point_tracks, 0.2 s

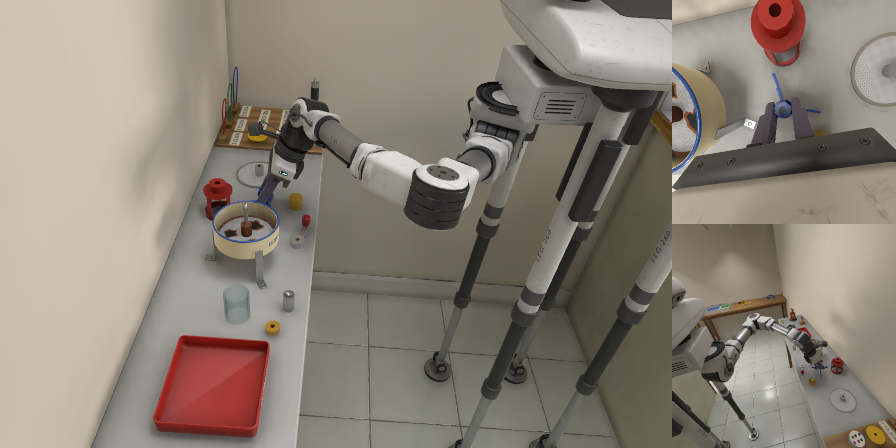R -164 -69 1221, -49 68 54, -3 -64 77, 21. Camera 801, 7 -77 -63
0: (286.3, 152.8, 1.156)
1: (262.2, 198.0, 1.206)
2: (263.5, 187.2, 1.237)

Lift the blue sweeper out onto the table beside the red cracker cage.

0: (286.2, 158.7, 1.166)
1: (262.5, 202.0, 1.219)
2: (263.4, 193.7, 1.243)
